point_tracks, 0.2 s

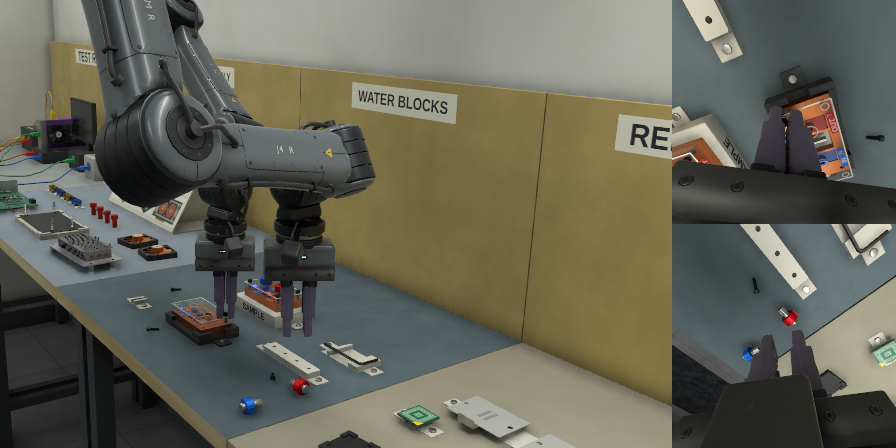R -54 142 1061, -4 97 25, 99 1 13, 18. L -184 142 1261, -3 97 24, -100 -1 -10, 7. Base. Camera 505, 3 -97 -25
0: (298.3, 242.1, 1.032)
1: (282.8, 324.6, 1.059)
2: (309.5, 324.3, 1.064)
10: (224.7, 238.6, 1.232)
11: (216.6, 308.1, 1.259)
12: (233.0, 308.1, 1.262)
base: (0.000, 0.000, 0.000)

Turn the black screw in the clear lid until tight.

0: (298.0, 242.1, 1.032)
1: (282.5, 324.5, 1.059)
2: (309.2, 324.3, 1.064)
10: (224.5, 238.0, 1.232)
11: (213.9, 306.8, 1.262)
12: (236.0, 307.7, 1.261)
